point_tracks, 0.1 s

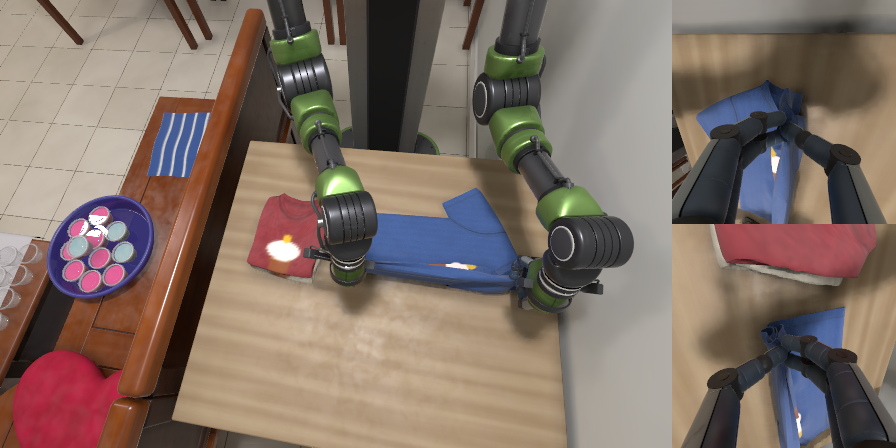R 38 78 749, 12 8 99, 11 -99 6, 0, tips 0 -5 141, 12 6 144, -12 6 144. L 369 112 703, 13 7 99, -14 99 -6, 0, tips 0 5 141, 12 -6 144, -12 -6 144. Camera 1559, -9 -38 -92
0: (348.0, 261.1, 0.631)
1: (352.2, 264.2, 0.749)
2: (353.2, 254.8, 0.750)
3: (0.000, -0.005, 0.141)
4: (0.012, 0.006, 0.144)
5: (-0.012, 0.006, 0.144)
10: (546.9, 285.0, 0.585)
11: (518.5, 284.0, 0.703)
12: (519.6, 274.0, 0.704)
13: (0.000, 0.005, 0.141)
14: (0.012, -0.006, 0.144)
15: (-0.012, -0.006, 0.144)

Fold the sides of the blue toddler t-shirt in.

0: (346.9, 270.5, 0.636)
1: (351.7, 270.4, 0.755)
2: (352.7, 261.2, 0.756)
3: (0.000, 0.013, 0.131)
4: (0.012, -0.009, 0.136)
5: (-0.012, -0.010, 0.136)
10: (544.5, 295.3, 0.590)
11: (516.6, 290.9, 0.708)
12: (517.8, 281.0, 0.709)
13: (0.000, -0.012, 0.131)
14: (0.012, 0.009, 0.136)
15: (-0.012, 0.009, 0.136)
